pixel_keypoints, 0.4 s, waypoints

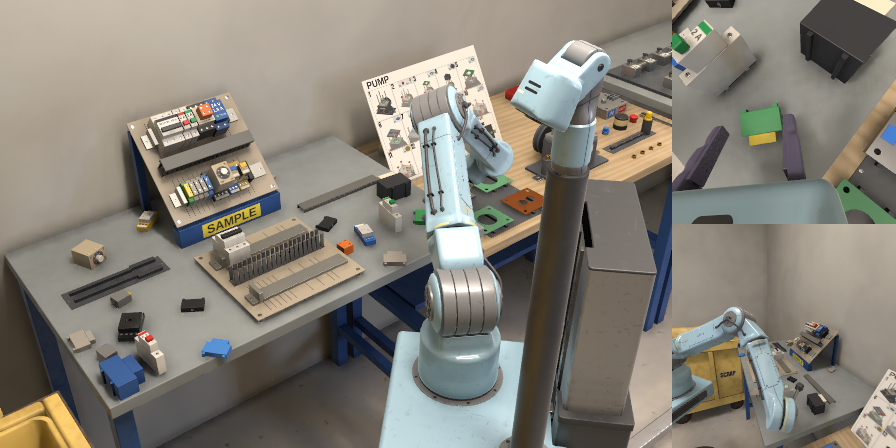R 226 -57 1985, -72 53 45, 12 -55 83, 66. Base. Camera 1089, -3 -83 -55

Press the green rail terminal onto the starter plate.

R625435506586489505587461505 B500500500
